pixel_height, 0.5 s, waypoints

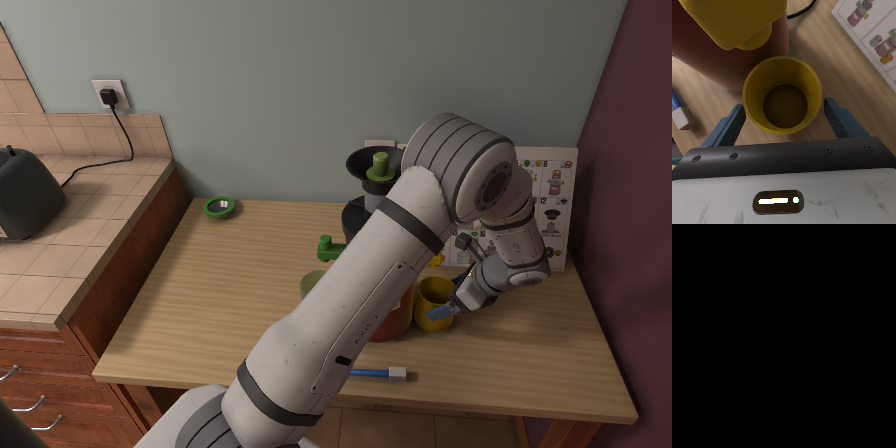R 203 738 623, -47 82 34, 59 0 81, 96. Base. Camera 816, -2 64 77, 100 4 0

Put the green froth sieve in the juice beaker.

R463305124494516495514 B500500500
